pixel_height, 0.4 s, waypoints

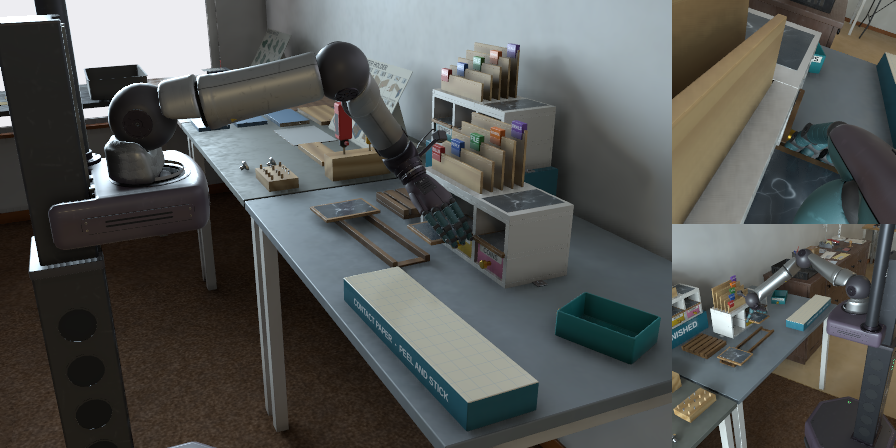R 238 563 1394, 37 92 10, 35 -4 -94, 96, tips 15 -19 120, 22 106 122, 4 105 122, -14 104 120, -28 113 96. Base. Camera 630, -1 36 93, 100 3 0

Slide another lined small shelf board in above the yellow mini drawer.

R450226073500500500500t500495496i500505497m500505497r500506499l500503497 B500500500
